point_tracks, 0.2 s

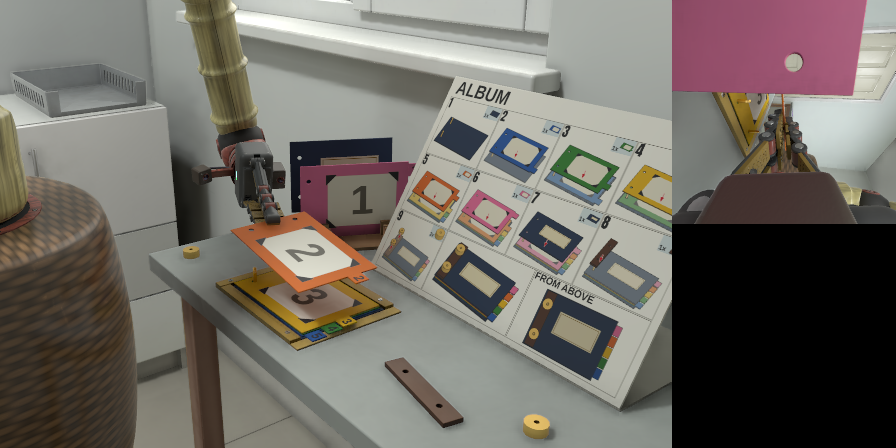R -90 -5 1025, 26 48 -84, 8 -88 -47, 1. Base. Camera 452, 0 -93 -37
0: (255.8, 182.2, 1.125)
1: (270.0, 225.9, 1.030)
2: (270.5, 212.6, 1.020)
base: (0.000, 0.000, 0.000)

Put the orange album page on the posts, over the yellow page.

0: (258.0, 197.3, 1.128)
1: (272.2, 242.3, 1.032)
2: (272.9, 229.9, 1.023)
